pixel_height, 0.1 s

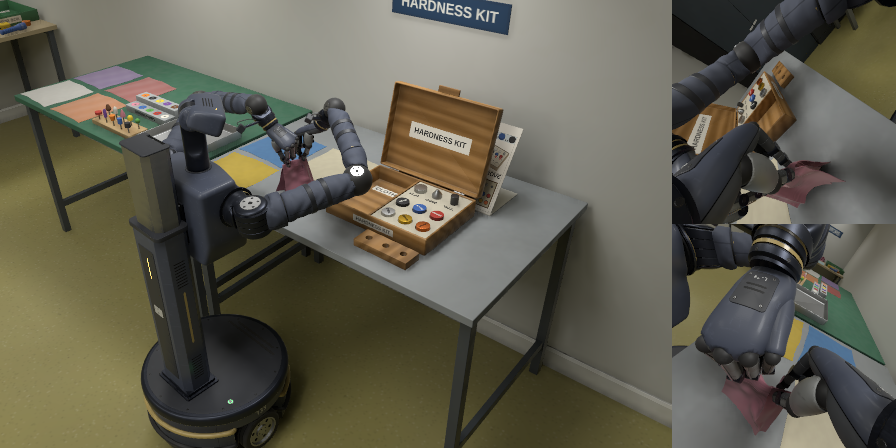R -129 996 1961, -14 98 -16, -76 0 65, 0, tips 16 38 125, 17 53 126, 6 45 63, -10 43 55, -22 42 51. L -176 995 1907, 14 98 16, -76 1 64, 0, tips 14 -37 125, 17 -51 126, 6 -45 63, -10 -43 56, -22 -42 51. Base. Camera 1123, -1 55 84, 100 1 0

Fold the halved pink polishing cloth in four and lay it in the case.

R303149151500500500500t502528487i505472486m500500500r500500500l500500500 L289156152t504471488i504528486m500500501r500501500l501501500 B500500500
